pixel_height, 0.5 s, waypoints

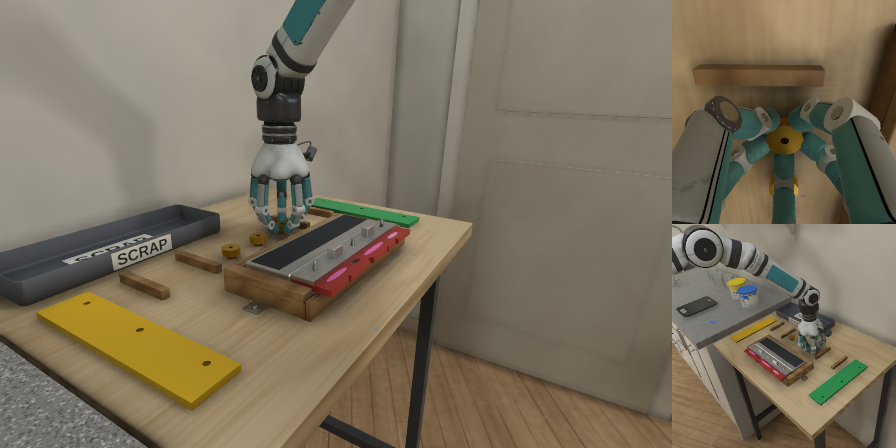R -95 237 693, 0 100 0, 10 0 -99, 24, tips 0 -19 145, 19 -7 145, 12 16 146, -12 17 145, -18 -6 145. Base. Camera 258, 1 32 95, 100 -3 0

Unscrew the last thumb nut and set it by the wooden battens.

R280224019500500500504t500499500i503499500m502501500r499502500l497500500 B499500500
